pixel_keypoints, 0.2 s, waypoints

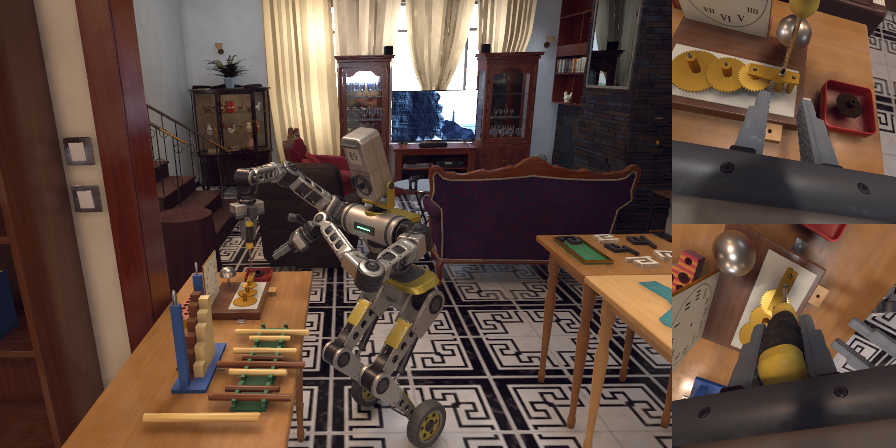R -311 40 1752, 0 96 29, 78 -18 60, 29. L -212 108 1770, -81 55 19, 2 -29 96, 26. Base. Camera 1553, -2 -96 -29

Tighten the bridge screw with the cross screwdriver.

R410467500406516505417514494 L467516500 B500500500
